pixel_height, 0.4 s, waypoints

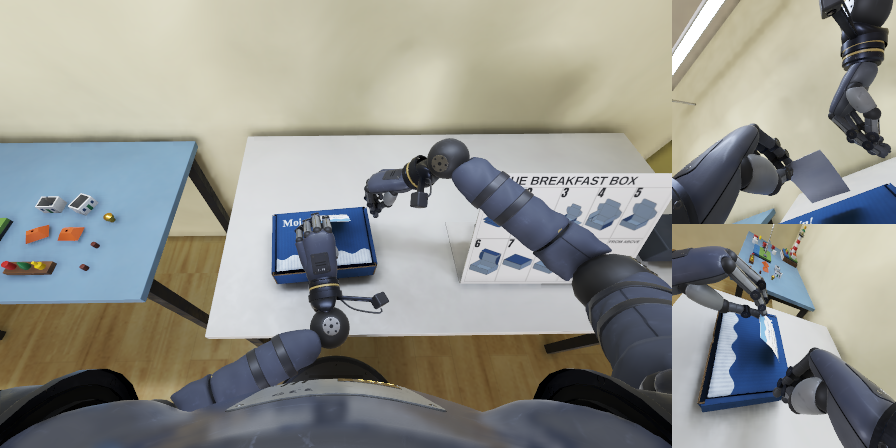R 99 578 389, -4 99 -11, -90 1 44, 0, tips 14 57 118, 21 45 123, 4 44 121, -12 51 122, -27 53 110. L -28 542 332, -8 46 89, 15 88 -44, 0, tips 16 -44 123, 21 -54 125, 4 -54 125, -12 -50 122, -28 -52 109. Base. Head 0 58. Camera 726, 0 85 52, 100 0 0

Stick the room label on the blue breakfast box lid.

R376211148500500500501t506523484i498483490m501495498r500500500l500501500 L321231156500494497500t501487495i500509497m500506497r500500500l500499500 B500500500 E501500
